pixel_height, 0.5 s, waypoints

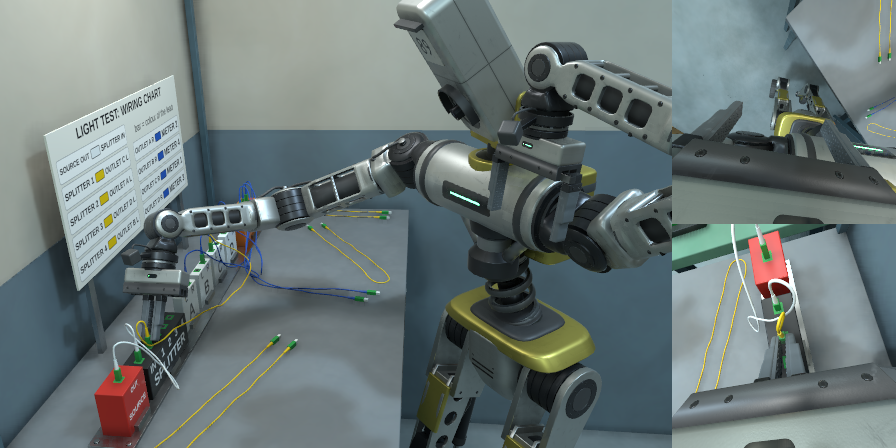R -366 631 985, -8 81 -57, -99 -1 13, 7. L 258 339 809, -10 100 0, -50 -5 86, 110. Base. Camera 726, -1 39 92, 100 3 0

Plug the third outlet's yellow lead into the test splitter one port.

R150334092500500499523 L524216387 B500500500
